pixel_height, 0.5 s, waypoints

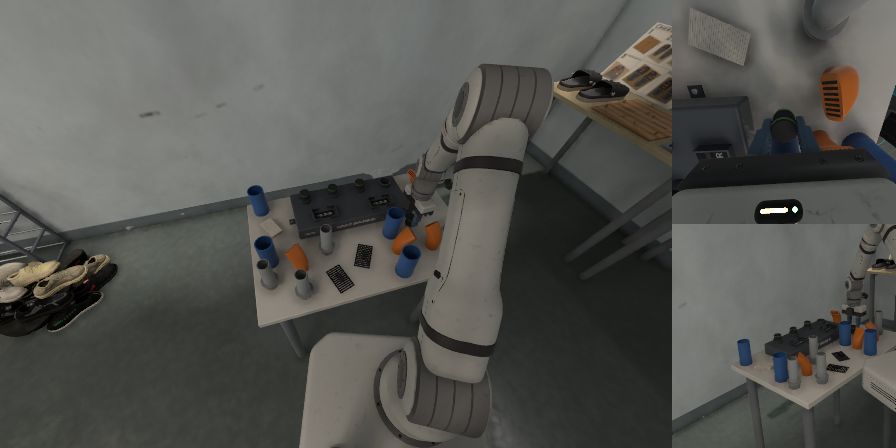R 262 690 564, -1 100 0, 31 0 -95, 33. Base. Camera 753, 0 79 62, 100 0 0

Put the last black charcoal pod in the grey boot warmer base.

R412213086500500500491 B500500500
